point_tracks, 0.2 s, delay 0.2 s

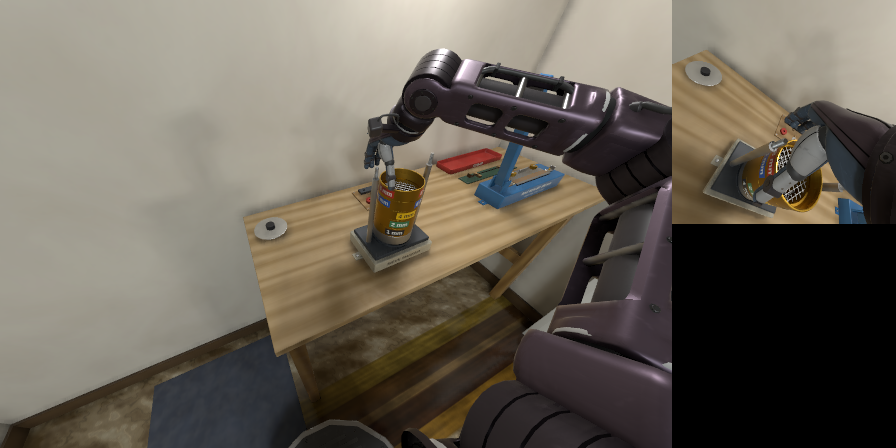R 91 -107 482, 3 76 65, -31 -61 73, 81, tips 13 -17 100, 17 90 104, 4 91 104, -10 92 101, -24 89 85. Base. Head -20 42. Camera 501, -2 -74 -67
0: (383.7, 113.1, 0.404)
1: (388.7, 184.7, 0.445)
2: (367.5, 163.7, 0.518)
3: (0.013, -0.017, 0.100)
4: (0.017, 0.090, 0.104)
5: (0.004, 0.091, 0.104)
6: (-0.010, 0.092, 0.101)
7: (-0.024, 0.089, 0.085)
base: (0.000, 0.000, 0.000)
head: (-0.350, 0.733)

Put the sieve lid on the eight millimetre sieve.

0: (333.7, 133.9, 0.430)
1: (342.6, 197.3, 0.478)
2: (328.9, 179.5, 0.537)
3: (0.013, -0.002, 0.104)
4: (0.017, 0.071, 0.105)
5: (0.004, 0.071, 0.105)
6: (-0.010, 0.071, 0.102)
7: (-0.023, 0.073, 0.091)
